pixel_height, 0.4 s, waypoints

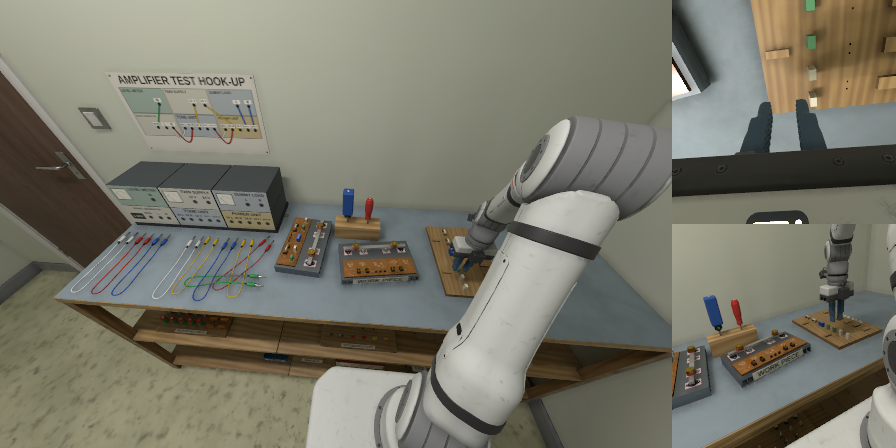R 412 611 443, -1 100 0, 99 1 -11, 23. Base. Camera 717, 0 68 73, 100 0 0

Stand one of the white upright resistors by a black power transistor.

R469279070499497500500
